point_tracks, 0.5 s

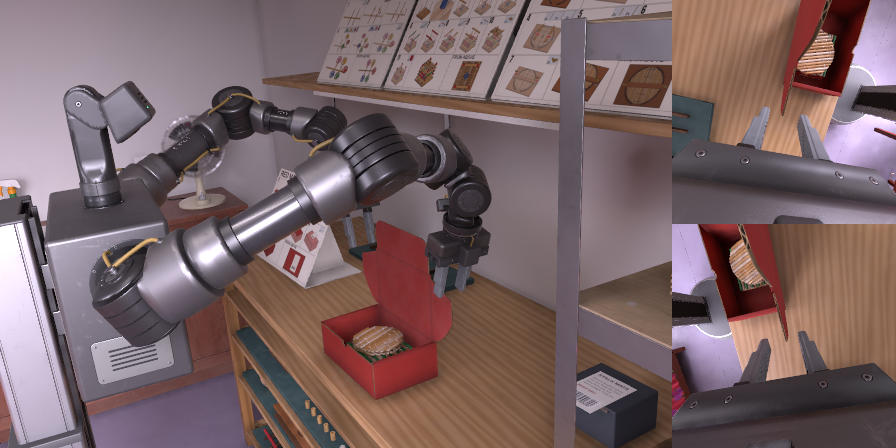R 217 119 1202, -6 85 52, 89 -19 42, 40. L 61 39 1499, 19 98 5, -89 20 -42, 40. Base. Camera 720, -9 -95 -30
0: (459.1, 232.5, 1.140)
1: (436.1, 289.4, 1.190)
2: (461.6, 282.0, 1.215)
10: (351.0, 189.6, 1.493)
11: (349.7, 241.9, 1.487)
12: (371.7, 236.6, 1.511)
base: (0.000, 0.000, 0.000)

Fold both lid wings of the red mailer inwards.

0: (455.2, 252.7, 1.161)
1: (441.9, 305.1, 1.220)
2: (450.3, 302.4, 1.228)
10: (354.9, 208.3, 1.493)
11: (361.0, 258.8, 1.495)
12: (368.3, 256.9, 1.504)
